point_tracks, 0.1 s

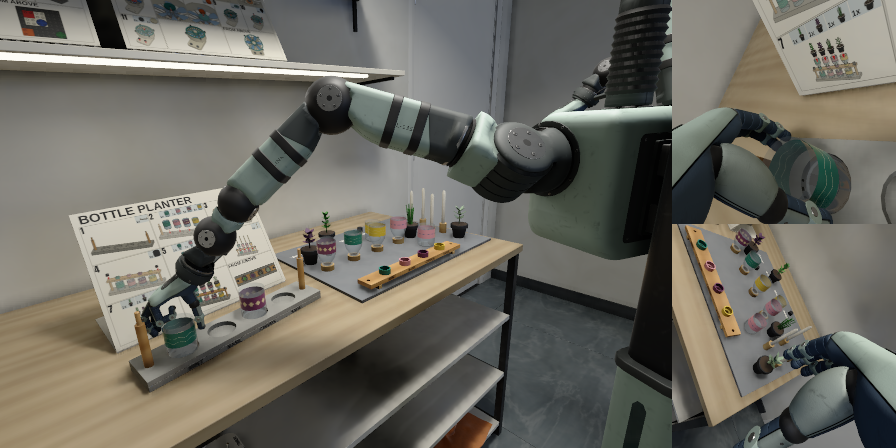R 616 -225 964, 5 96 28, -91 -7 40, 81, tips 13 -10 103, 18 89 104, 3 90 105, -11 90 102. L -298 193 650, 4 96 29, 99 -8 12, 68, tips 12 3 104, 20 -77 106, 5 -78 105, -8 -35 50. Base. Camera 1218, -5 -96 -28
0: (562.0, 96.7, 0.929)
1: (577.8, 141.9, 0.943)
2: (535.5, 142.8, 0.984)
3: (0.013, -0.010, 0.103)
4: (0.018, 0.089, 0.104)
5: (0.003, 0.090, 0.105)
6: (-0.011, 0.090, 0.102)
10: (164.3, 266.8, 0.615)
11: (200.5, 322.8, 0.655)
12: (151.4, 328.3, 0.644)
13: (0.012, 0.003, 0.104)
14: (0.020, -0.077, 0.106)
15: (0.005, -0.078, 0.105)
16: (-0.008, -0.035, 0.050)
base: (0.000, 0.000, 0.000)

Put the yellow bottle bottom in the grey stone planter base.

0: (562.0, 96.7, 0.930)
1: (577.7, 142.0, 0.944)
2: (535.4, 142.8, 0.984)
10: (164.3, 266.7, 0.615)
11: (201.6, 322.6, 0.655)
12: (150.3, 328.2, 0.644)
13: (0.013, 0.003, 0.104)
14: (0.020, -0.080, 0.106)
15: (0.005, -0.081, 0.105)
16: (-0.008, -0.034, 0.055)
